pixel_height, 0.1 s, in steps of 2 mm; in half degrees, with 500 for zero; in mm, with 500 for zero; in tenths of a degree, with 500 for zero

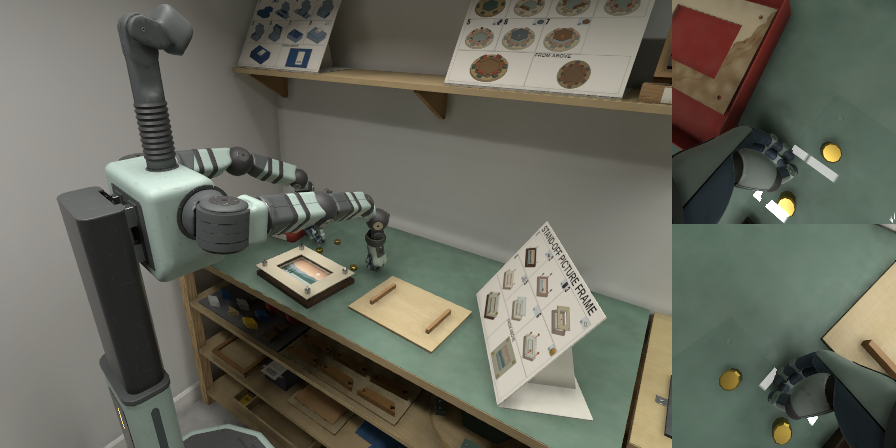R 107 735 1225, -44 69 57, 54 71 -45, 4, tips 13 34 104, 20 53 104, 6 49 105, -8 34 49. L -53 731 1388, 55 70 -46, 44 -71 -55, 3, tips 13 -39 103, 19 -56 105, 5 -52 105, -9 -34 49. Base. Camera 1617, 0 43 90, 100 1 0

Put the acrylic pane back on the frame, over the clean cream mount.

R368261442500500499496t502517493i499492498m499491495r500501498 L322237444500500500497t501487494i499507498m500510495r500499499
